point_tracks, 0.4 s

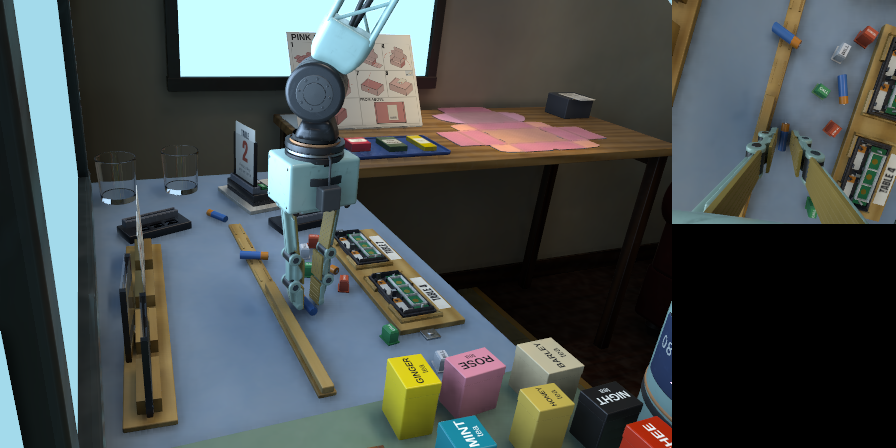R -48 112 981, -7 91 41, 87 -15 48, 25. Base. Camera 1402, 7 -91 -41
0: (309.6, 224.7, 0.932)
1: (293.9, 292.5, 0.970)
2: (318.0, 286.9, 0.992)
base: (0.000, 0.000, 0.000)

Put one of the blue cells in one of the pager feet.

0: (309.4, 228.4, 0.935)
1: (293.7, 295.9, 0.973)
2: (317.7, 290.3, 0.995)
